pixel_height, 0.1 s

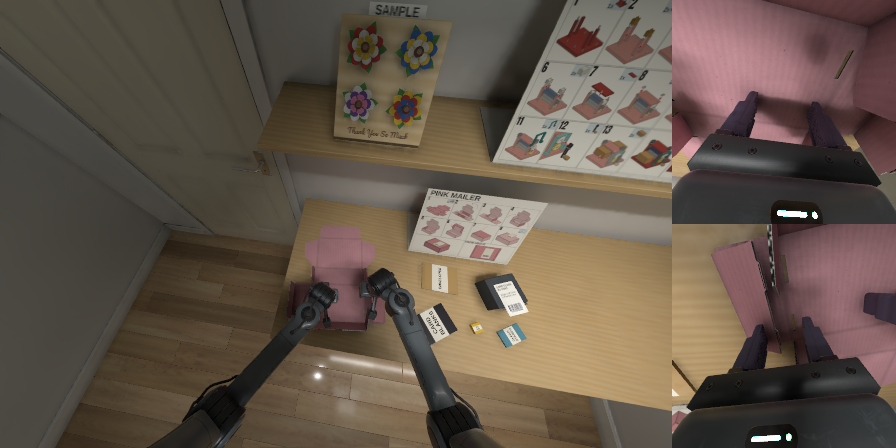R 128 900 151, -5 100 0, -100 -5 4, 50. L -41 928 152, 1 99 17, -100 0 4, 70. Base. Head 0 63. Camera 945, 0 89 45, 100 0 0

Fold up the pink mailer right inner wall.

R365294025500500501499 L325295005501499500499 B500500500
